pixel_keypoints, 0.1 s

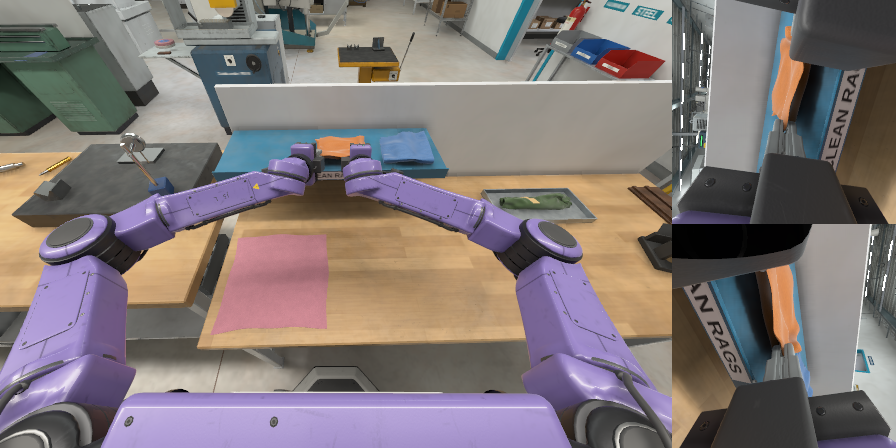R 61 -197 642, 2 -50 87, -1 -87 -50, 3. L -56 -197 637, 22 -49 84, 1 86 50, 4. Base. Head 0 52. Camera 636, 0 -62 -79

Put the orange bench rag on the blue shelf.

R523414500520407505520386494 L465413500480406505479385494 B500500500
